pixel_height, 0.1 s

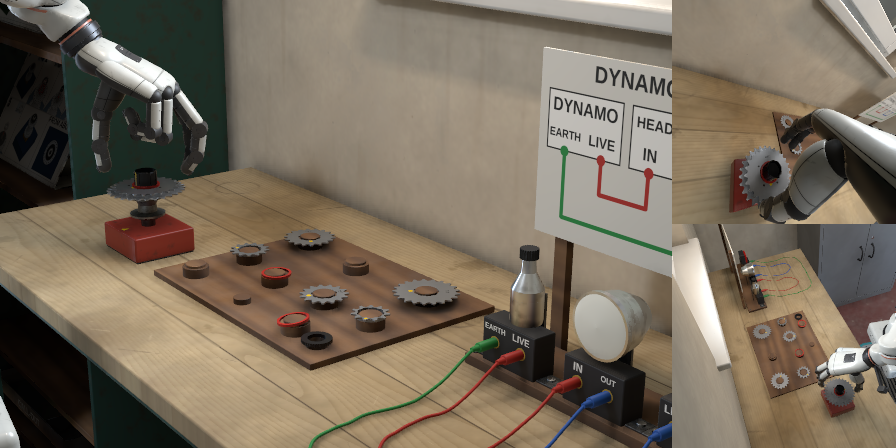R -291 436 1641, -1 100 1, 100 1 1, 106, tips 21 3 177, 34 130 178, 9 130 178, -14 57 94, -30 56 85. Camera 581, 0 31 95, 100 1 0

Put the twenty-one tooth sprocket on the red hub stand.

R146153154500500500499t500501500i500500500m500500500r500500500l501500499
